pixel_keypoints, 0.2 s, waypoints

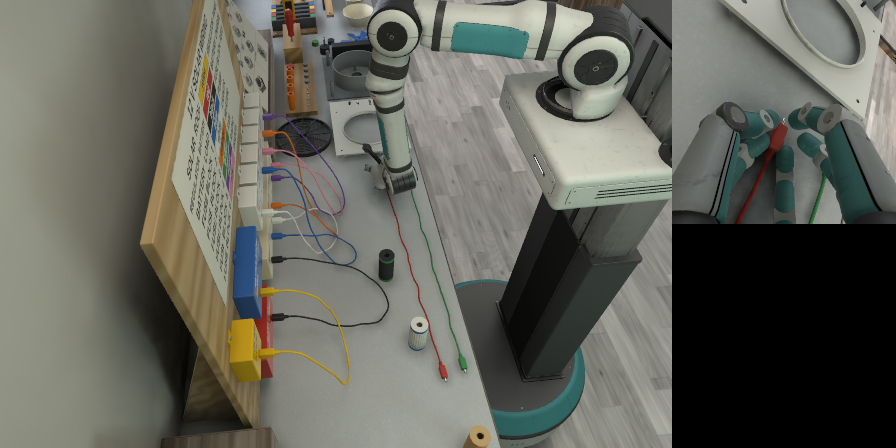R 142 -163 1484, -8 -19 98, 98 16 11, 26, tips 0 -21 147, 20 -7 147, 13 17 147, -12 18 147, -20 -8 147. Base. Camera 1059, -5 -65 -76

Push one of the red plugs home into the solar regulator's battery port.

R553424501539416501551420500t500506499i494502499m496495499r498501499l498501500 B500500500
